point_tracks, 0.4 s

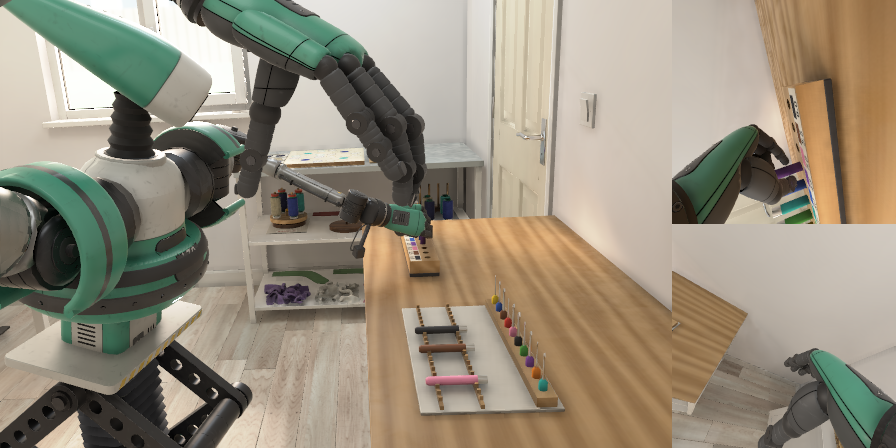R -8 -30 418, 5 96 28, 97 2 -26, 96, tips 15 -12 123, 21 106 124, 4 106 125, -13 107 122, -28 104 102. L 214 27 1495, 43 24 87, -89 -6 45, 7, tips 15 -31 125, 16 -63 125, 6 -43 70, -10 -40 65, -22 -40 57. Base. Camera 522, -5 -96 -28
0: (312.4, -0.2, 0.385)
1: (247.1, 180.8, 0.433)
2: (405.5, 181.2, 0.403)
3: (0.015, -0.012, 0.123)
4: (0.021, 0.106, 0.124)
5: (0.004, 0.106, 0.125)
6: (-0.013, 0.107, 0.122)
7: (-0.028, 0.104, 0.102)
10: (404.5, 222.4, 1.391)
11: (414.9, 233.4, 1.502)
12: (425.3, 234.2, 1.489)
13: (0.015, -0.031, 0.125)
14: (0.016, -0.063, 0.125)
15: (0.006, -0.043, 0.070)
16: (-0.010, -0.040, 0.065)
17: (-0.022, -0.040, 0.057)
base: (0.000, 0.000, 0.000)

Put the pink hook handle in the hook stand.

0: (312.2, -0.1, 0.385)
1: (246.9, 181.0, 0.433)
2: (405.4, 181.4, 0.403)
10: (398.5, 217.7, 1.334)
11: (410.0, 231.5, 1.444)
12: (420.9, 232.6, 1.430)
14: (0.015, -0.063, 0.125)
15: (0.006, -0.043, 0.073)
16: (-0.010, -0.041, 0.065)
17: (-0.022, -0.040, 0.058)
